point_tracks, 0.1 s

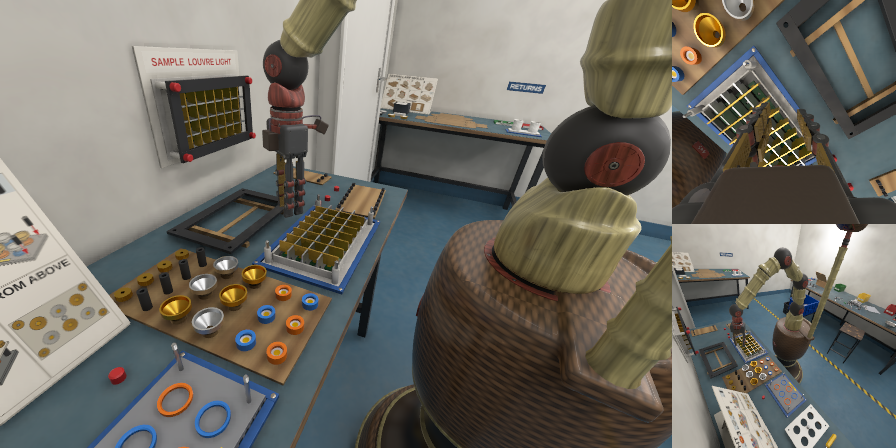R -110 -50 685, -7 87 50, -58 -44 69, 42. Base. Camera 412, 7 -86 -50
0: (286.1, 149.6, 0.626)
1: (293.3, 206.8, 0.664)
2: (280.7, 196.2, 0.707)
base: (0.000, 0.000, 0.000)

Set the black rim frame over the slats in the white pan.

0: (278.6, 146.4, 0.641)
1: (287.9, 201.9, 0.682)
2: (272.2, 192.7, 0.719)
